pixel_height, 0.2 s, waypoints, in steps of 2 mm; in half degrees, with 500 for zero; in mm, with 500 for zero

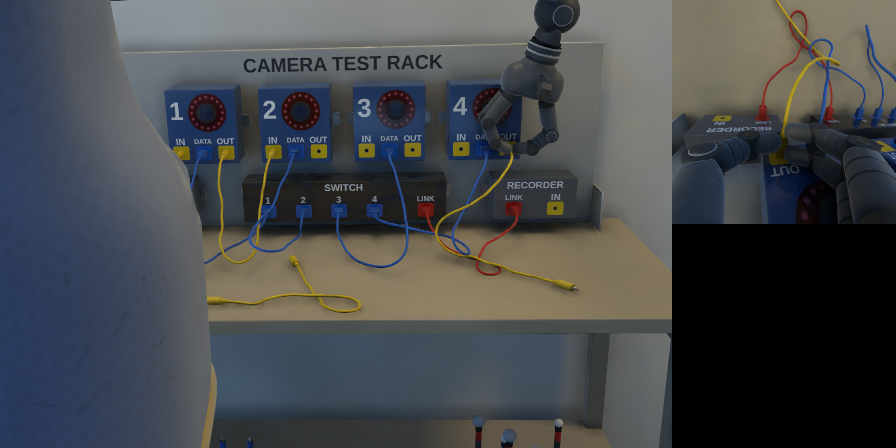R 315 322 1443, -25 96 14, -97 -25 1, 3, tips 0 -15 160, 15 10 160, -15 12 162. Camera 1294, -1 30 95, 100 3 0

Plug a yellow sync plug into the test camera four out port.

R508150486499500500521t500489500i500514500m500512498
